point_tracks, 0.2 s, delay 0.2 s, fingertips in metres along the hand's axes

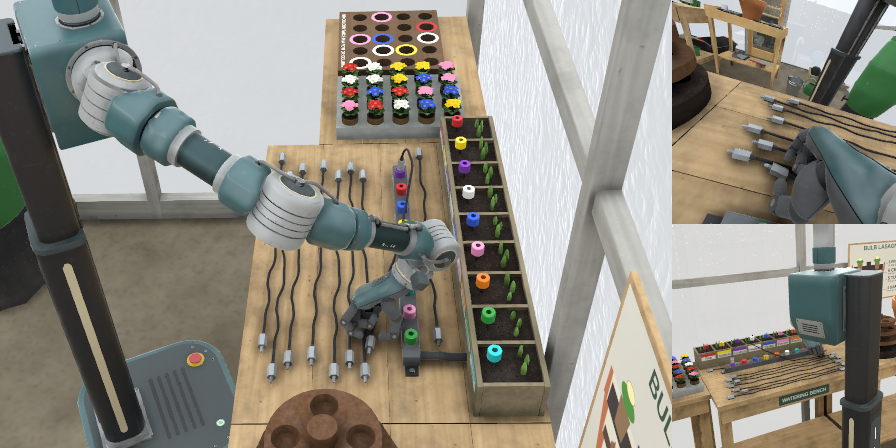R 64 216 1521, -3 93 35, -99 -9 15, 15, tips 18 26 106, 17 68 108, 7 43 75, -10 40 66, -21 40 59. Base. Camera 1192, -3 -74 -67
0: (372.8, 280.4, 1.479)
1: (379.1, 340.4, 1.519)
2: (360.6, 338.3, 1.524)
3 thumb: (0.018, 0.026, 0.106)
4 index: (0.017, 0.068, 0.108)
5 middle: (0.007, 0.043, 0.075)
6 ring: (-0.010, 0.040, 0.066)
7 little: (-0.021, 0.040, 0.059)
base: (0.000, 0.000, 0.000)

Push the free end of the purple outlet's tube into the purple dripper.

0: (372.1, 288.6, 1.493)
1: (378.4, 347.7, 1.533)
2: (360.0, 345.8, 1.538)
5 middle: (0.006, 0.044, 0.075)
6 ring: (-0.009, 0.040, 0.066)
